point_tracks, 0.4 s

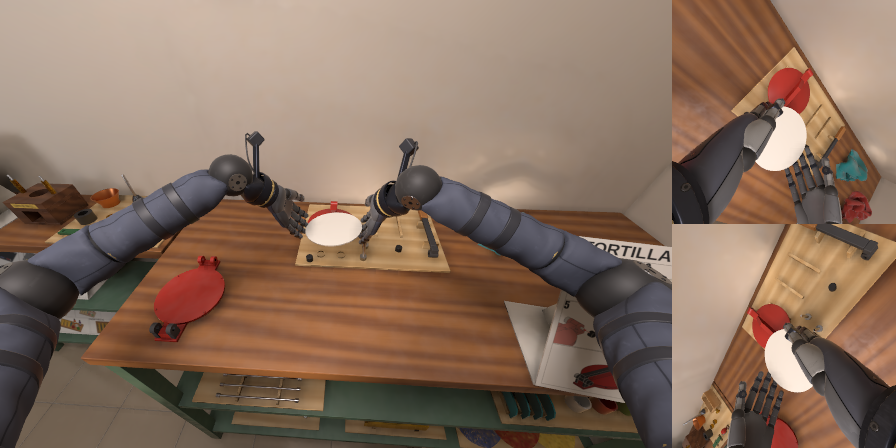R 9 -35 593, -89 -1 46, 43 38 82, 29, tips 55 104 74, 27 143 97, 4 153 102, -18 145 97, -40 123 85. L -32 -38 598, 95 15 27, 30 -31 -90, 30, tips 56 -104 74, 27 -143 97, 4 -154 101, -18 -145 97, -40 -123 85. Base. Head 0 40. Camera 562, 0 -76 -65
0: (389.0, 207.0, 0.537)
1: (334.5, 203.5, 0.573)
2: (343.1, 212.4, 0.613)
3: (0.055, 0.104, 0.074)
4: (0.027, 0.143, 0.097)
5: (0.004, 0.153, 0.102)
6: (-0.018, 0.145, 0.097)
7: (-0.040, 0.123, 0.085)
10: (270.2, 198.0, 0.566)
11: (324.4, 203.0, 0.575)
12: (319.0, 210.8, 0.620)
13: (0.056, -0.104, 0.074)
14: (0.027, -0.143, 0.097)
15: (0.004, -0.154, 0.101)
16: (-0.018, -0.145, 0.097)
17: (-0.040, -0.123, 0.085)
base: (0.000, 0.000, 0.000)
head: (0.000, 0.701)

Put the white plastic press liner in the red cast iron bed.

0: (388.5, 207.2, 0.539)
1: (334.2, 203.6, 0.574)
2: (342.5, 212.2, 0.613)
3: (0.055, 0.104, 0.075)
5: (0.004, 0.150, 0.106)
6: (-0.017, 0.145, 0.097)
7: (-0.040, 0.123, 0.084)
10: (270.9, 198.2, 0.566)
11: (325.0, 203.0, 0.576)
12: (319.9, 210.6, 0.620)
13: (0.055, -0.104, 0.075)
15: (0.004, -0.151, 0.105)
16: (-0.017, -0.143, 0.098)
base: (0.000, 0.000, 0.021)
head: (-0.002, 0.702)
